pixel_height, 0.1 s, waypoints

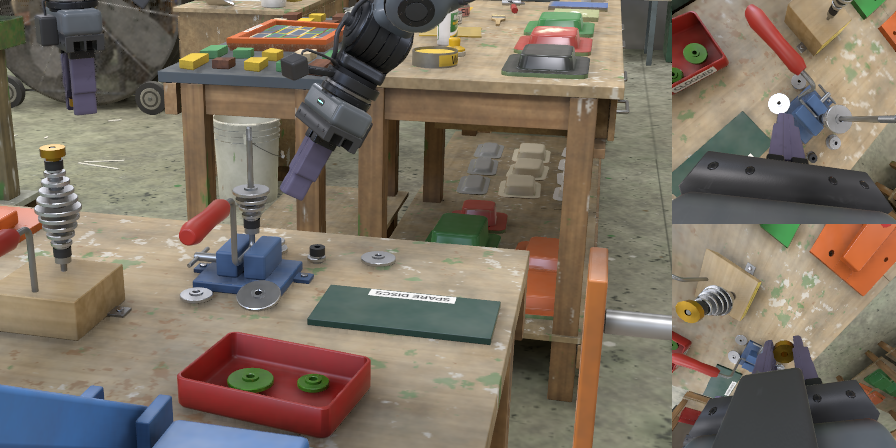R -333 281 1289, 0 100 0, -47 0 88, 27. L -51 364 1182, -49 87 -12, -38 -9 92, 0. Base. Camera 513, 0 33 94, 100 0 0

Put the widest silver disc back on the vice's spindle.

R080101233500500500473 L288206127504506502532 B500500500
